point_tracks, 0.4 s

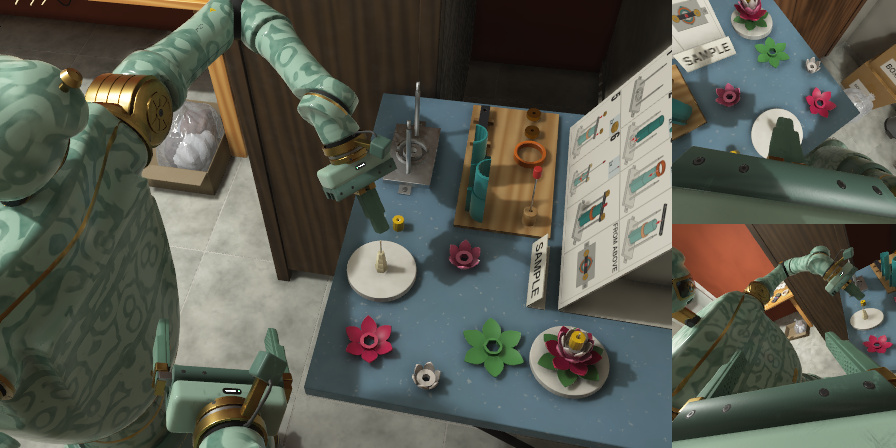R -129 125 824, -21 -54 81, 94 13 32, 110. L 70 1 1196, 40 87 30, -83 48 -28, 0. Camera 1946, -7 -60 -80
0: (227.0, 418.3, 0.727)
1: (157.7, 331.1, 0.803)
2: (274.3, 340.7, 0.846)
10: (349.6, 156.1, 1.160)
11: (373.8, 226.3, 1.193)
12: (384.1, 220.4, 1.199)

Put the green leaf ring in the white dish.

0: (226.9, 418.1, 0.727)
1: (157.5, 331.0, 0.803)
2: (274.2, 340.6, 0.845)
10: (352.1, 158.6, 1.161)
11: (375.8, 228.9, 1.194)
12: (386.7, 222.5, 1.200)
